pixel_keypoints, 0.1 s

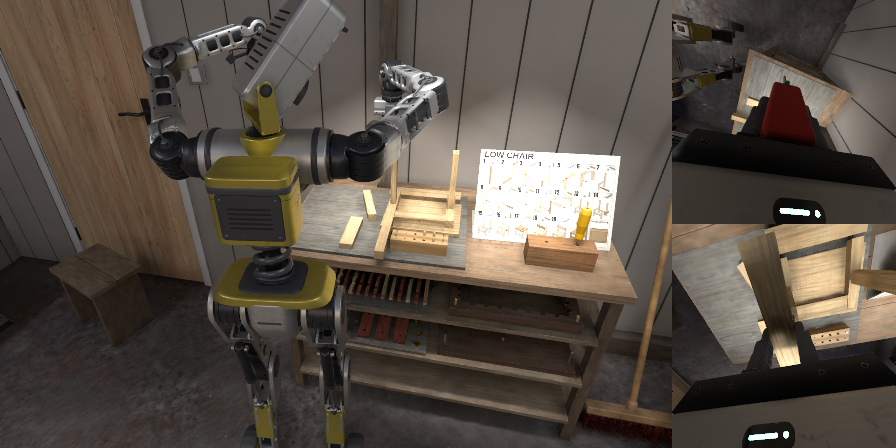R 186 -302 1484, 5 85 53, 97 9 -23, 29. L -222 -388 1379, 6 85 52, 10 -53 84, 42. Base. Camera 1620, -4 -85 -53

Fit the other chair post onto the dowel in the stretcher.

R558313497552365496563366498 L423254499430311496427318503 B500500500
